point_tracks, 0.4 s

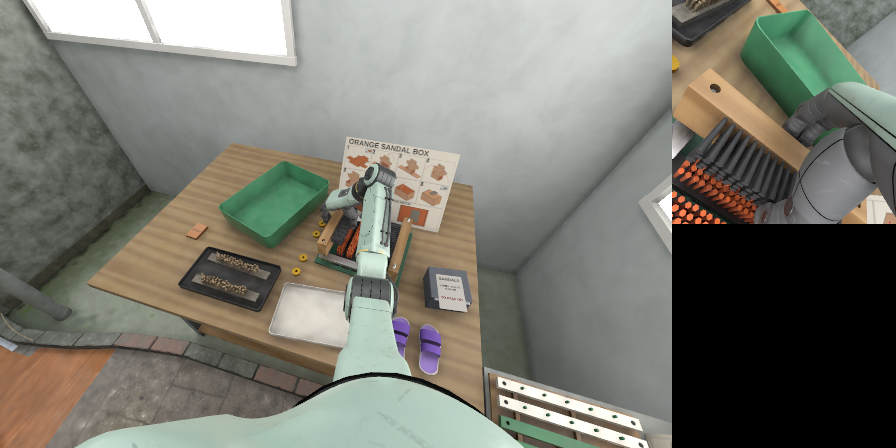R 16 -5 957, 7 60 80, -93 -26 27, 65, tips 19 14 149, 31 98 150, 8 98 150, -14 52 67. Base. Head 28 48. Camera 813, 0 -67 -74
0: (337.5, 198.8, 0.861)
1: (350.9, 224.6, 0.945)
2: (328.5, 218.4, 0.969)
3: (0.019, 0.014, 0.149)
4: (0.031, 0.098, 0.150)
5: (0.008, 0.098, 0.150)
6: (-0.014, 0.052, 0.067)
base: (0.000, 0.000, 0.000)
head: (0.488, 0.837)

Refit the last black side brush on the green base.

0: (337.5, 204.0, 0.877)
1: (348.8, 228.3, 0.963)
2: (330.5, 223.0, 0.983)
3: (0.021, 0.040, 0.145)
4: (0.030, 0.085, 0.149)
5: (0.008, 0.085, 0.147)
